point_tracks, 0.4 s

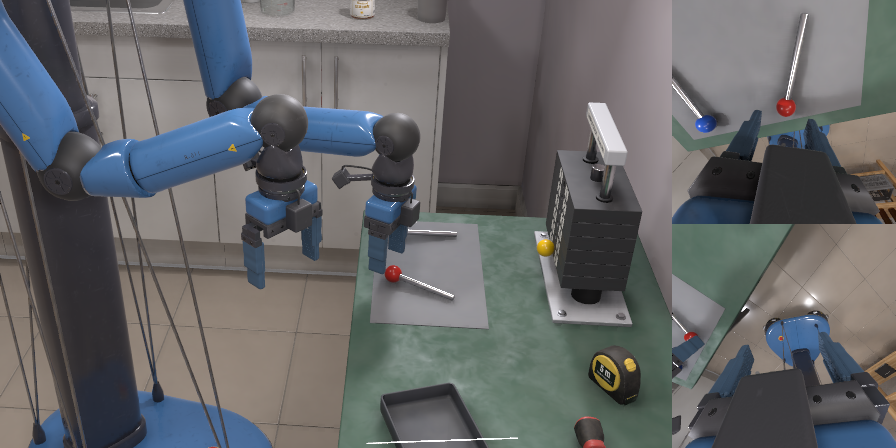R -75 57 1256, 0 85 52, -72 36 -59, 94. L 87 52 1471, -3 84 54, -50 45 -74, 62. Base. Camera 1716, 0 -85 -52
0: (280.7, 190.3, 1.193)
1: (312.0, 247.6, 1.290)
2: (252.6, 278.2, 1.222)
10: (390.8, 192.9, 1.406)
11: (374.9, 265.6, 1.441)
12: (397.0, 242.3, 1.501)
base: (0.000, 0.000, 0.000)

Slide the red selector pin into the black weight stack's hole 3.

0: (280.9, 190.4, 1.193)
1: (312.1, 247.7, 1.290)
2: (252.8, 278.3, 1.222)
10: (395.1, 210.6, 1.419)
11: (382.1, 279.5, 1.460)
12: (398.2, 261.7, 1.506)
